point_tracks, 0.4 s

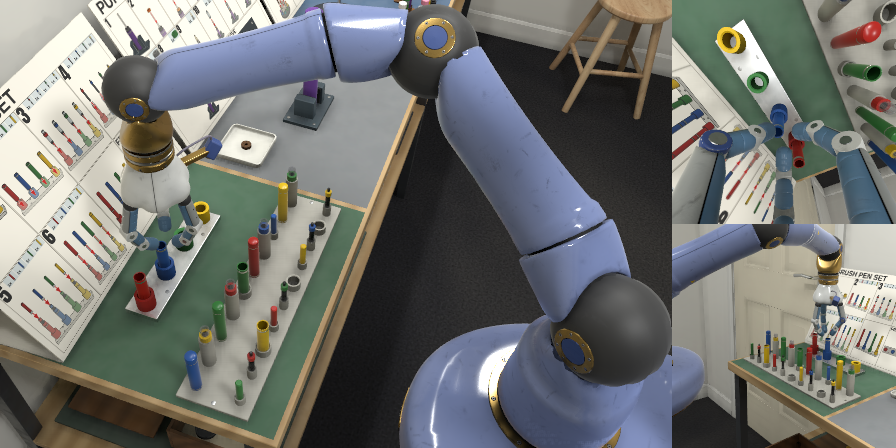R -240 15 888, -8 65 76, 21 75 -62, 22, tips 0 -19 146, 15 9 146, -17 10 146. Base. Camera 801, 7 -65 -75
0: (152.5, 172.8, 0.797)
1: (163.6, 222.3, 0.901)
2: (164.8, 244.8, 0.875)
3: (0.000, -0.019, 0.146)
4: (0.015, 0.009, 0.146)
5: (-0.017, 0.010, 0.146)
base: (0.000, 0.000, 0.000)

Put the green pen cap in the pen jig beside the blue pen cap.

0: (221.9, 185.8, 0.786)
1: (225.2, 233.4, 0.891)
2: (228.7, 258.9, 0.862)
3: (0.000, -0.021, 0.147)
4: (0.018, 0.011, 0.146)
5: (-0.018, 0.010, 0.147)
